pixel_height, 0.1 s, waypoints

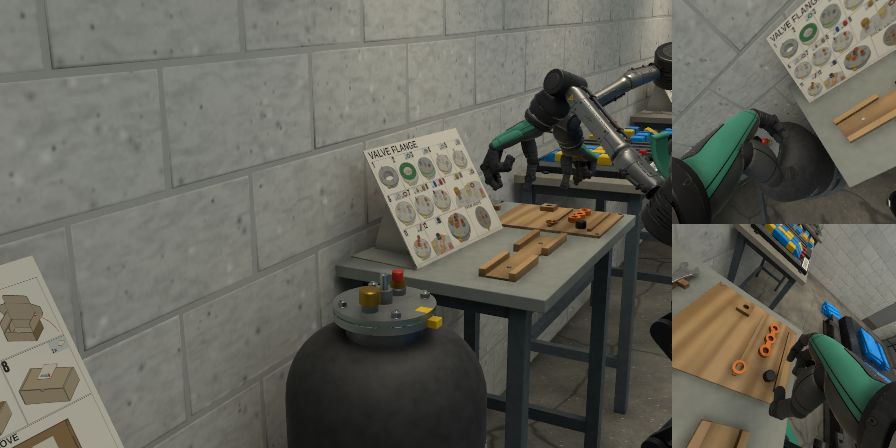R 600 457 2013, 0 100 -1, 63 1 78, 27, tips 16 18 107, 16 76 108, 6 44 74, -10 40 67, -21 39 60. L 338 335 1532, 1 100 0, 83 -1 -55, 44, tips 15 -17 125, 24 -76 125, 6 -77 125, -10 -40 66, -22 -39 60. Base. Camera 567, -1 26 97, 100 3 0

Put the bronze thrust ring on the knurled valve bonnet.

R571188110500500500499t500500500i500500500m501500500r500500499l500500499 L510184231501501500499t500500500r500500500l500500499 B495457484
